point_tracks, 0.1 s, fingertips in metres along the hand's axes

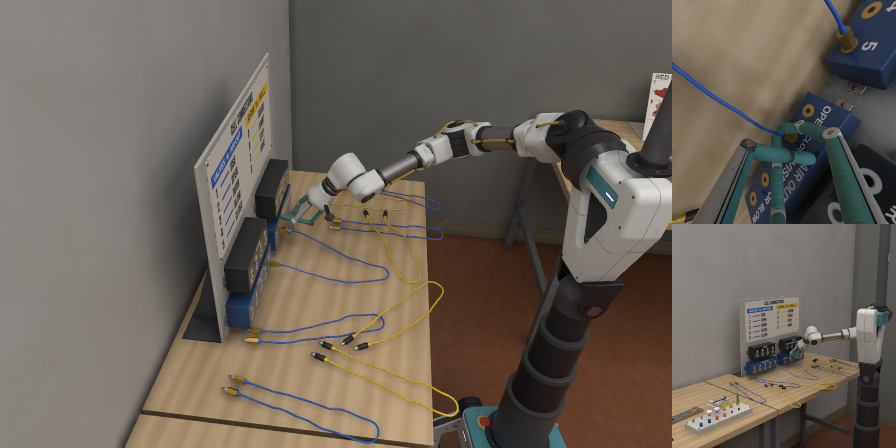R -147 15 1615, -63 58 53, -77 -56 -31, 30, tips 0 41 169, 7 -9 196, -7 -9 196. Base. Camera 1052, 3 -79 -61
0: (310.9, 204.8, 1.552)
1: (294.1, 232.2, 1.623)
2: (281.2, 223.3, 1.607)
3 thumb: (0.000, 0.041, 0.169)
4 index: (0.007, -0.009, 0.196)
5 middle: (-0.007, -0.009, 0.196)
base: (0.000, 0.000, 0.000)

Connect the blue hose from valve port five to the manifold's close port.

0: (312.5, 205.3, 1.553)
1: (295.6, 232.7, 1.623)
2: (283.6, 224.5, 1.610)
3 thumb: (0.000, 0.041, 0.170)
4 index: (-0.007, 0.005, 0.197)
5 middle: (0.011, 0.003, 0.195)
